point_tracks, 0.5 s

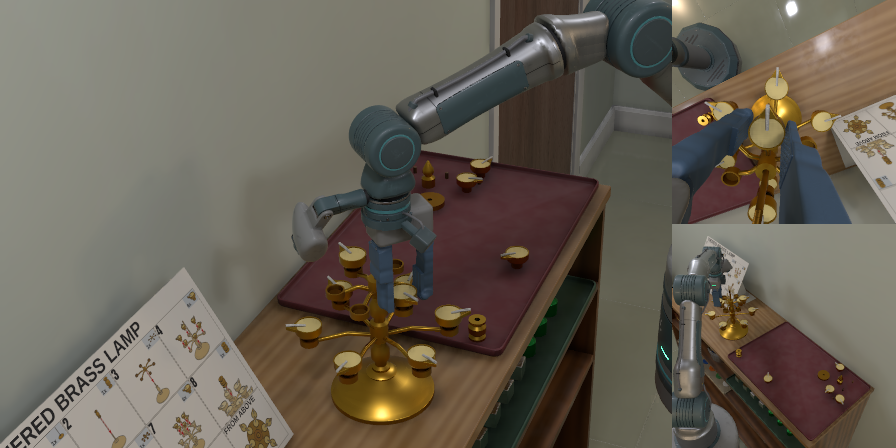R 76 105 1571, 5 86 51, -92 24 -30, 39. Base. Camera 1961, -6 -86 -51
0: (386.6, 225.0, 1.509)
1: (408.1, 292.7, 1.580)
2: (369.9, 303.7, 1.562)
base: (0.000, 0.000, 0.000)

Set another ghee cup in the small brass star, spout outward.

0: (386.6, 225.9, 1.509)
1: (412.0, 292.5, 1.582)
2: (365.9, 305.7, 1.560)
